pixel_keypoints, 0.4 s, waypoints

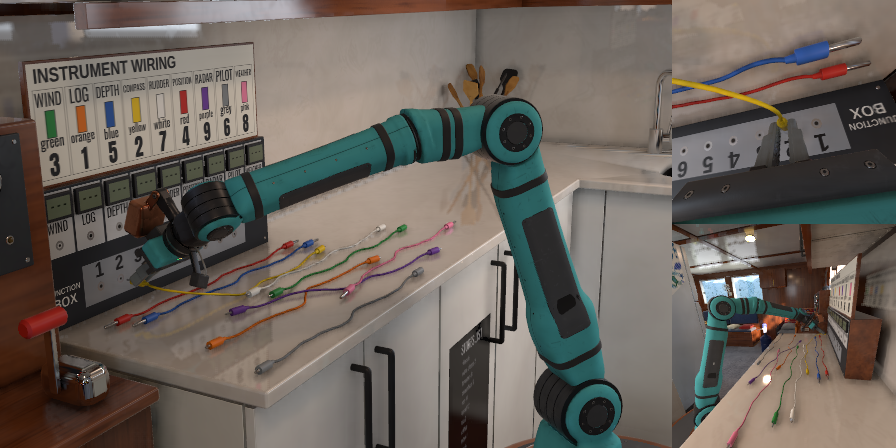R -356 97 1570, -65 53 54, -51 22 -83, 12. Camera 541, -2 -97 -25

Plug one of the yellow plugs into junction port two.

R339525502307574499299578505
